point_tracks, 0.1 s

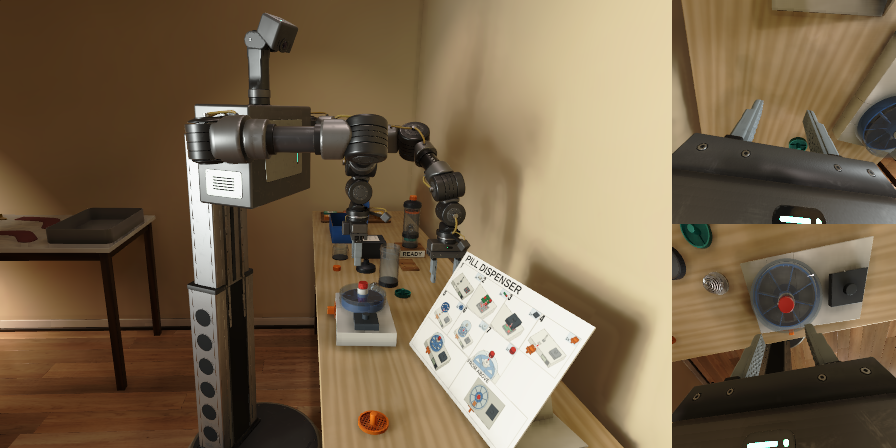R 62 103 1295, -2 96 27, 7 27 -96, 56. L 331 166 1307, -2 96 26, -100 0 -8, 57. Base. Camera 630, 2 -96 -26
0: (356.6, 218.6, 1.263)
1: (353.9, 252.6, 1.332)
2: (357.0, 261.2, 1.258)
10: (446.5, 239.8, 1.275)
11: (430.7, 277.3, 1.304)
12: (455.3, 277.1, 1.310)
base: (0.000, 0.000, 0.000)

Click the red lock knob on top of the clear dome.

0: (355.6, 217.6, 1.263)
1: (352.7, 251.7, 1.331)
2: (355.7, 260.3, 1.258)
10: (446.7, 240.1, 1.275)
11: (430.9, 277.5, 1.304)
12: (455.5, 277.3, 1.310)
